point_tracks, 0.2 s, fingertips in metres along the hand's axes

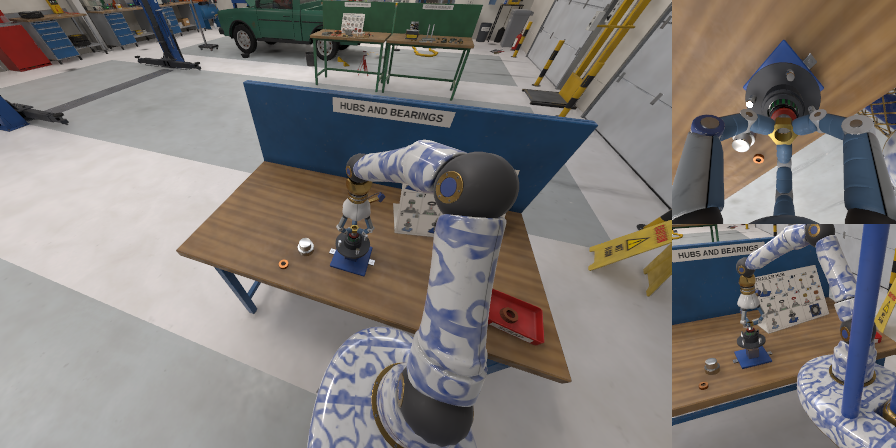R 64 22 774, 0 67 74, -6 74 -67, 22, tips 0 -19 131, 16 9 131, -16 10 132. Base. Camera 760, 0 -67 -75
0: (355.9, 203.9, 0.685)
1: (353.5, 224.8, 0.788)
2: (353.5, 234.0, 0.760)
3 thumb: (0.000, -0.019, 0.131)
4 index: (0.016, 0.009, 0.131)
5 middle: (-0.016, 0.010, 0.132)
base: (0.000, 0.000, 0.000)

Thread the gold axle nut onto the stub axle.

0: (355.7, 205.6, 0.690)
1: (353.4, 227.7, 0.788)
2: (353.3, 233.6, 0.771)
3 thumb: (0.000, -0.003, 0.120)
4 index: (-0.006, -0.003, 0.112)
5 middle: (0.006, -0.004, 0.112)
